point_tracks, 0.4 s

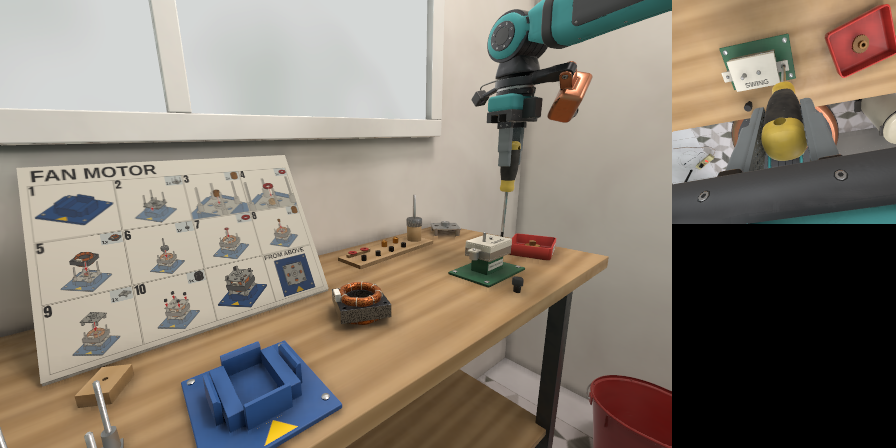R 354 -131 623, 5 97 23, 81 -17 56, 31. Camera 262, -5 -97 -22
0: (513.3, 96.2, 0.596)
1: (502.3, 159.6, 0.609)
2: (514.5, 158.2, 0.638)

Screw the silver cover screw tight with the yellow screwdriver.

0: (514.0, 94.3, 0.597)
1: (508.9, 157.3, 0.607)
2: (509.6, 156.6, 0.641)
